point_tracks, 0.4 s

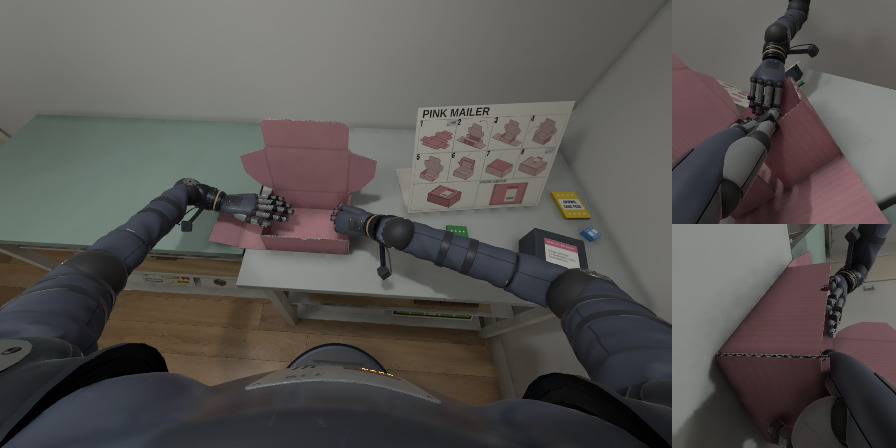R 34 -7 743, 1 -18 98, -100 -8 -1, 10, tips 14 35 123, 21 61 124, 4 60 124, -13 59 121, -28 62 109. L -210 9 760, 47 54 70, -88 22 42, 27, tips 51 -105 75, 26 -141 101, 4 -153 102, -17 -145 97, -40 -124 85. Base. Head 4 58. Camera 1458, 0 -53 -85
0: (348.6, 228.8, 0.625)
1: (351.9, 221.0, 0.743)
2: (341.6, 220.1, 0.743)
3: (0.014, 0.035, 0.123)
4: (0.021, 0.061, 0.124)
5: (0.004, 0.060, 0.124)
6: (-0.013, 0.059, 0.121)
7: (-0.028, 0.062, 0.109)
10: (235.2, 201.9, 0.675)
11: (259.0, 227.6, 0.769)
12: (271.0, 224.2, 0.750)
13: (0.051, -0.105, 0.075)
14: (0.026, -0.141, 0.101)
15: (0.004, -0.153, 0.102)
16: (-0.017, -0.145, 0.097)
17: (-0.040, -0.124, 0.085)
base: (0.000, 0.000, 0.000)
head: (0.063, 1.011)

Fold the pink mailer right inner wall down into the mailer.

0: (348.0, 227.2, 0.624)
1: (349.7, 219.9, 0.742)
2: (342.9, 219.3, 0.742)
3: (0.020, 0.061, 0.111)
4: (0.020, 0.046, 0.118)
5: (0.005, 0.054, 0.121)
6: (-0.012, 0.054, 0.120)
7: (-0.027, 0.060, 0.109)
10: (237.3, 206.1, 0.689)
11: (259.2, 231.6, 0.783)
12: (271.7, 228.3, 0.763)
13: (0.050, -0.103, 0.079)
14: (0.026, -0.143, 0.097)
17: (-0.040, -0.121, 0.088)
head: (0.060, 1.009)
